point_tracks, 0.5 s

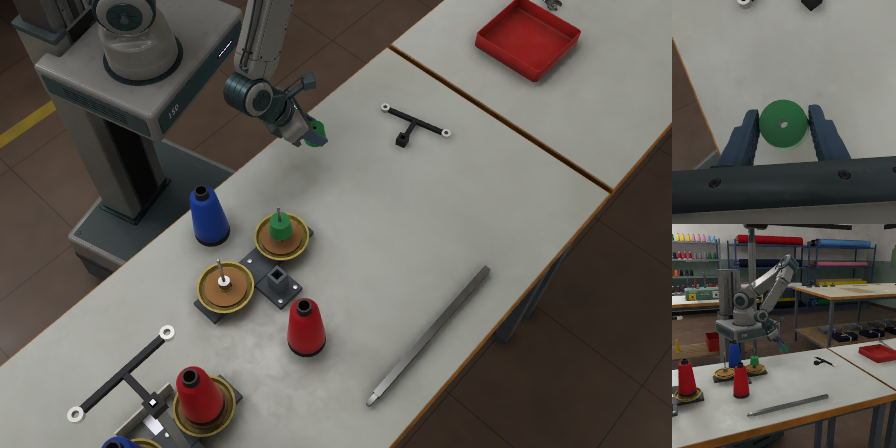R -42 -191 1488, 52 20 83, 43 78 -46, 44. Base. Camera 1264, 0 -51 -86
0: (280.6, 111.1, 1.388)
1: (308.0, 119.1, 1.503)
2: (321.0, 141.4, 1.474)
base: (0.000, 0.000, 0.000)

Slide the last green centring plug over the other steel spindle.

0: (260.6, 120.9, 1.271)
1: (303.9, 146.4, 1.365)
2: (299.6, 169.6, 1.337)
